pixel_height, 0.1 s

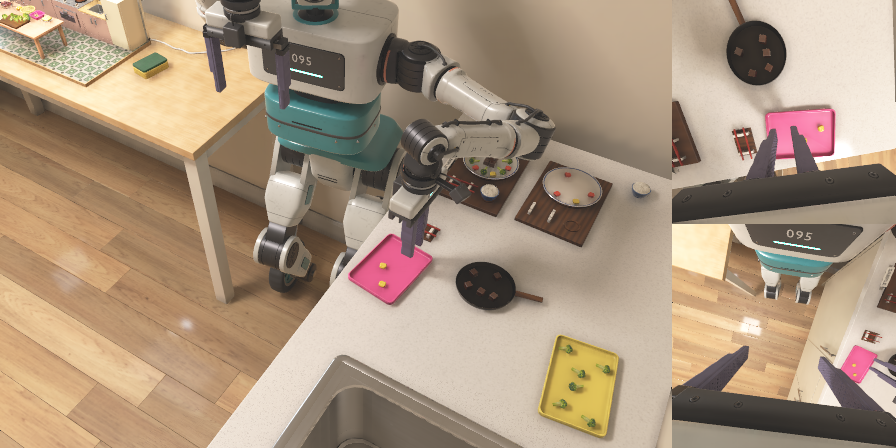R -164 714 1015, 0 100 0, 92 0 -40, 128. L 146 929 813, 1 100 0, -57 1 -82, 25. Base. Camera 991, 0 73 68, 100 0 0

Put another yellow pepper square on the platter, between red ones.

R251091278500500500500 L394251055499500501500 B500500500
